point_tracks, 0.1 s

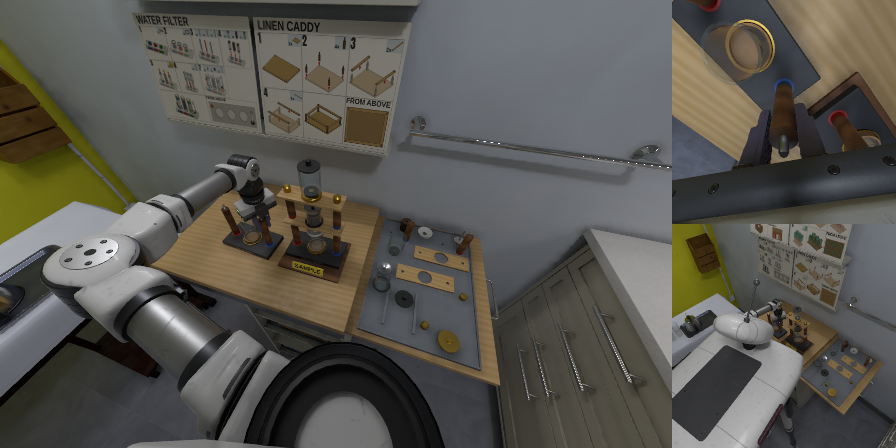R -243 5 752, -1 68 74, 74 -49 46, 24. Base. Head 4 47. Camera 674, 0 -68 -73
0: (253.1, 197.3, 0.663)
1: (256.6, 227.9, 0.741)
2: (268.2, 221.3, 0.762)
base: (0.000, 0.000, 0.000)
head: (0.071, 0.820)

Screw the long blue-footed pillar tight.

0: (253.1, 197.3, 0.663)
1: (255.1, 228.5, 0.739)
2: (269.6, 220.7, 0.764)
head: (0.069, 0.819)
